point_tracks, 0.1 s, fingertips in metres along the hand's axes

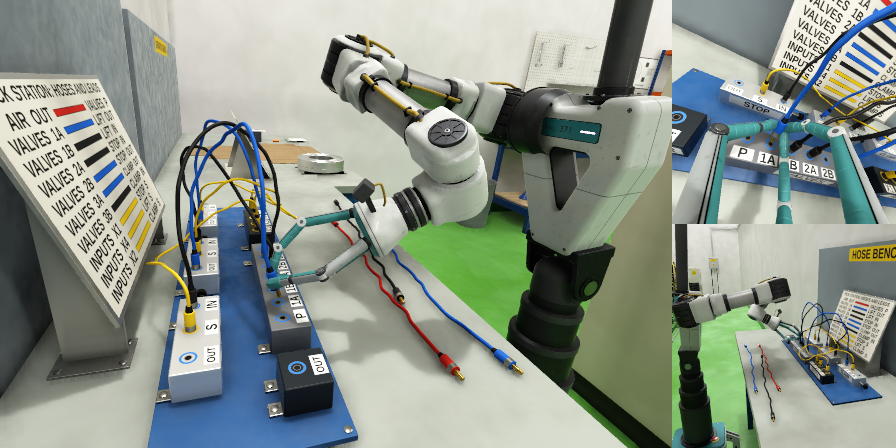R -90 77 539, -89 45 8, -10 -35 93, 6, tips 0 -17 198, 5 3 197, -5 3 197. Base. Camera 354, 6 -94 -35
0: (347.2, 239.0, 0.530)
1: (273.2, 279.8, 0.527)
2: (274.3, 271.0, 0.551)
3 thumb: (0.000, -0.017, 0.198)
4 index: (0.005, 0.003, 0.197)
5 middle: (-0.005, 0.003, 0.197)
base: (0.000, 0.000, 0.000)

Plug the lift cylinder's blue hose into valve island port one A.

0: (346.5, 239.3, 0.530)
1: (272.5, 283.3, 0.519)
2: (274.2, 269.0, 0.560)
3 thumb: (0.000, 0.016, 0.184)
4 index: (-0.005, -0.019, 0.189)
5 middle: (0.005, -0.019, 0.189)
